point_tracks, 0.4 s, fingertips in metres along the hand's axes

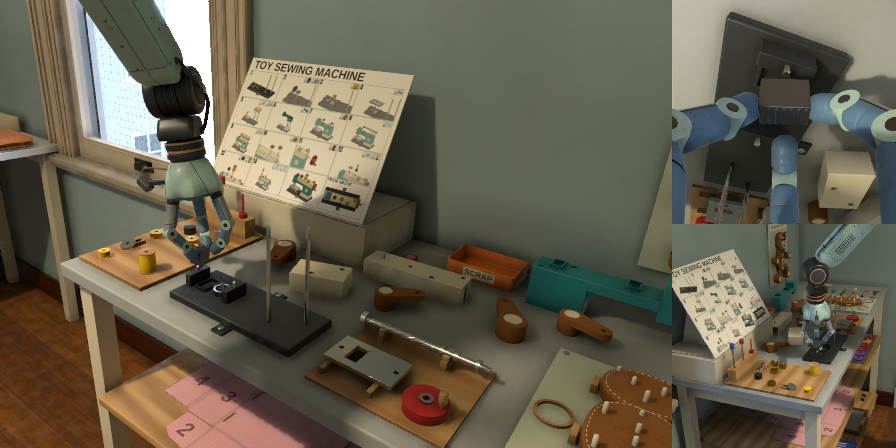R -216 39 858, 12 95 28, 73 -27 63, 27, tips 0 -24 146, 20 13 146, -14 9 144. Base. Camera 435, 5 -93 -37
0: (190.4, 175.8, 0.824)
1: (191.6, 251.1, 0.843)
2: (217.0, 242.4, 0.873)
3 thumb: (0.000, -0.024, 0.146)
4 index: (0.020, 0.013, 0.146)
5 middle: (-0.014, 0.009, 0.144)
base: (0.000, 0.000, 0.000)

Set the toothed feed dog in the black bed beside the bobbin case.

0: (198.8, 195.7, 0.833)
1: (199.6, 269.2, 0.850)
2: (219.0, 265.0, 0.865)
3 thumb: (0.000, -0.018, 0.144)
4 index: (0.016, 0.004, 0.143)
